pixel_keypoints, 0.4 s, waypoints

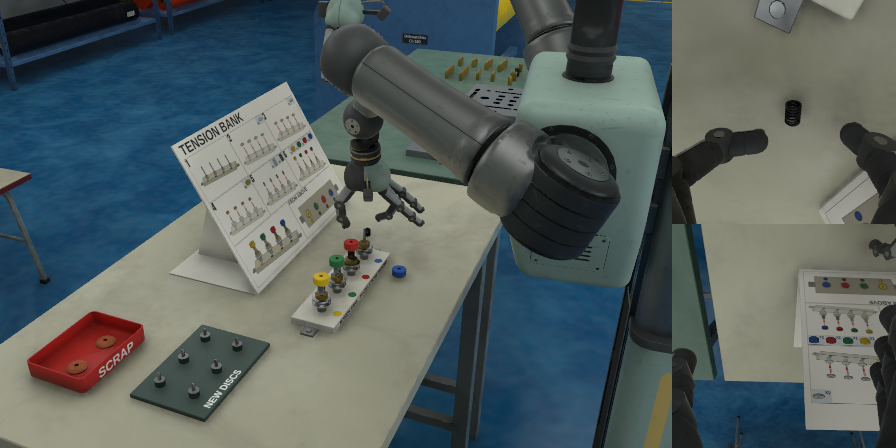R 21 -335 1509, 1 89 46, -30 44 -85, 126, tips 0 -75 145, 23 74 147, 0 74 147, -23 74 147. L 71 -7 1465, 9 82 57, -99 2 12, 51, tips 0 51 145, 23 -101 130, 0 -18 130, -23 -102 129. Base. Camera 701, -1 -89 -46

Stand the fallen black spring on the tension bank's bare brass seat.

R509177500518252500498277500 L530419500515494500551493500t500508501i500505504m500504498r500507506 B500500500
